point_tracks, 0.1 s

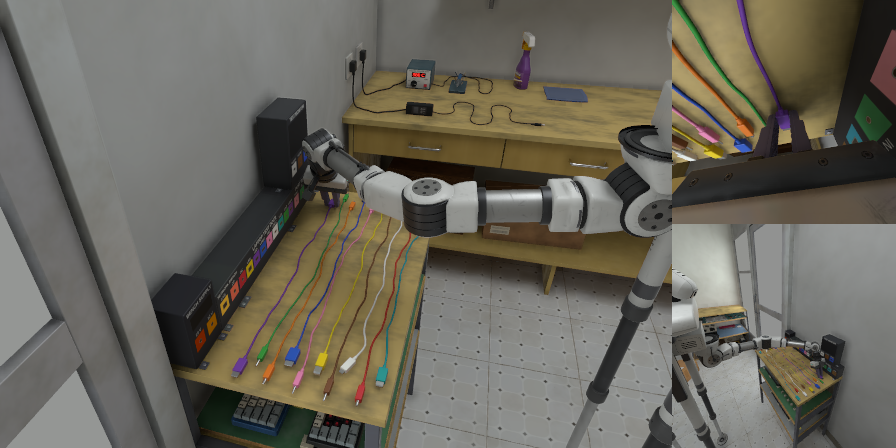R -11 -61 1356, 13 55 82, -96 -14 24, 16. Base. Camera 721, -2 -83 -56
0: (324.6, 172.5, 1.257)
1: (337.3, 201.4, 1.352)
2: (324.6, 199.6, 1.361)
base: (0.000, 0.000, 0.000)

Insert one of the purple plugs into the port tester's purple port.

0: (324.5, 170.6, 1.253)
1: (334.5, 199.3, 1.350)
2: (327.4, 198.3, 1.355)
